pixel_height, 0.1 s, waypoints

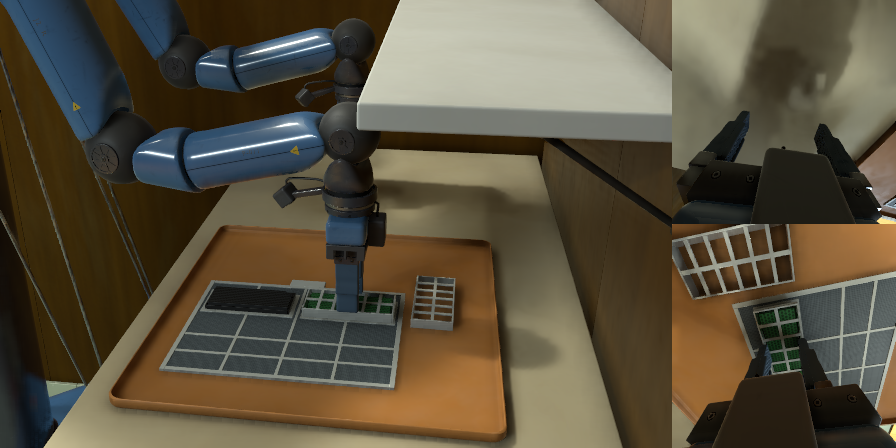R 18 513 901, 1 100 0, -14 0 -99, 41. L 30 488 1330, 0 100 0, 7 0 -100, 94. Base. Camera 546, 0 42 91, 100 0 0

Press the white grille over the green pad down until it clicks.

R349287041500500501500 L353164059500500500500 B500500500
